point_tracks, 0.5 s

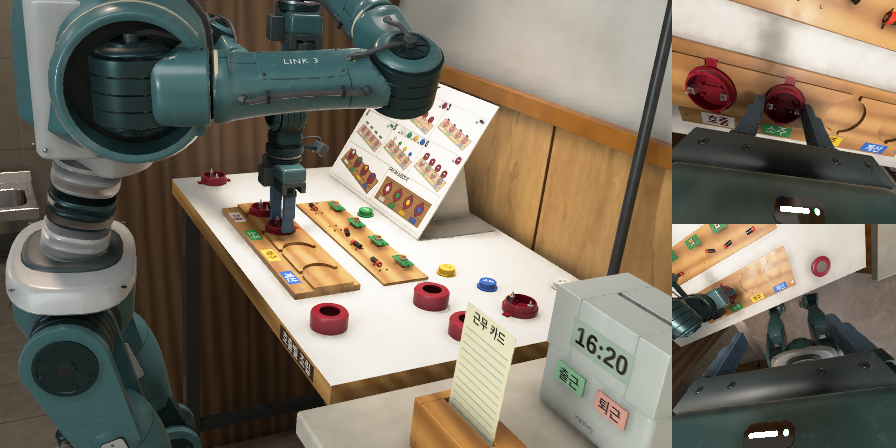R -62 -200 1143, -7 93 37, 26 38 -89, 110. L -105 -6 1448, -7 92 37, 43 37 -83, 51. Base. Camera 575, 7 -93 -37
0: (298.2, 9.5, 1.099)
1: (285.7, 82.2, 1.201)
2: (303.6, 101.2, 1.085)
10: (282.9, 159.8, 1.403)
11: (287.4, 226.4, 1.418)
12: (273.8, 213.1, 1.477)
base: (0.000, 0.000, 0.000)

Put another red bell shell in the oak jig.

0: (298.2, 9.4, 1.099)
1: (285.8, 82.1, 1.201)
2: (303.6, 101.1, 1.086)
10: (282.9, 160.9, 1.403)
11: (288.9, 229.0, 1.413)
12: (272.4, 212.7, 1.484)
